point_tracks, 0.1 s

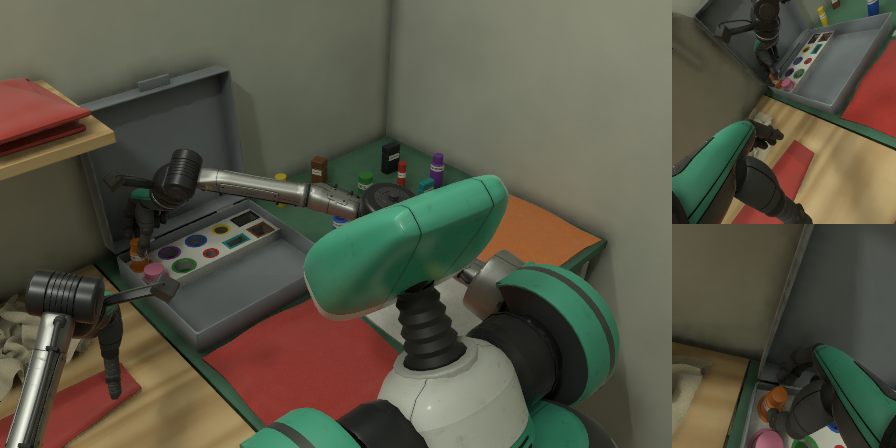R -359 30 1212, -29 84 45, -46 -54 71, 38, tips 15 20 124, 24 74 126, 6 74 125, -10 41 66, -21 40 59. L -299 180 903, 0 83 56, 28 54 -80, 96, tips 15 12 123, 21 -106 124, 4 -106 125, -13 -107 122, -28 -104 102. Base. Camera 789, 0 -83 -56
0: (147.6, 181.8, 1.158)
1: (140.7, 248.8, 1.192)
2: (132.6, 230.9, 1.233)
3: (0.015, 0.020, 0.124)
4: (0.024, 0.074, 0.126)
5: (0.006, 0.074, 0.125)
6: (-0.010, 0.041, 0.066)
7: (-0.021, 0.040, 0.059)
10: (94.9, 287.2, 0.836)
11: (113.6, 388.0, 0.856)
12: (112.3, 328.0, 0.949)
13: (0.015, 0.012, 0.123)
14: (0.021, -0.106, 0.124)
15: (0.004, -0.106, 0.125)
16: (-0.013, -0.107, 0.122)
17: (-0.028, -0.104, 0.102)
base: (0.000, 0.000, 0.000)

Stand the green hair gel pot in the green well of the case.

0: (147.6, 170.6, 1.147)
1: (141.5, 240.3, 1.176)
2: (131.7, 219.2, 1.225)
3: (0.015, 0.014, 0.124)
4: (0.024, 0.079, 0.125)
5: (0.006, 0.079, 0.125)
7: (-0.021, 0.039, 0.059)
10: (94.9, 287.2, 0.835)
11: (113.6, 387.9, 0.856)
12: (112.3, 327.9, 0.949)
